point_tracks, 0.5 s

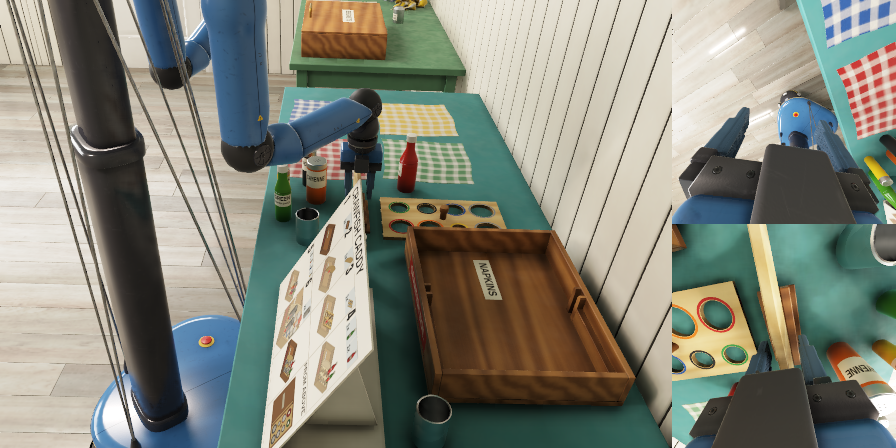R 54 -77 1398, -4 82 57, -100 -3 -2, 40. L -285 -418 1705, -4 82 56, 79 37 -49, 94. Base. Camera 799, 4 -82 -57
0: (360.8, 146.6, 1.330)
1: (369.9, 191.6, 1.399)
2: (345.0, 190.7, 1.398)
10: (235.6, 39.7, 1.637)
11: (252.0, 85.7, 1.677)
12: (224.5, 75.9, 1.733)
base: (0.000, 0.000, 0.000)

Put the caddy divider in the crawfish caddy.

0: (360.3, 146.7, 1.330)
1: (361.7, 191.4, 1.399)
2: (353.3, 191.2, 1.399)
10: (235.7, 39.7, 1.637)
11: (252.0, 85.7, 1.677)
12: (224.5, 75.9, 1.733)
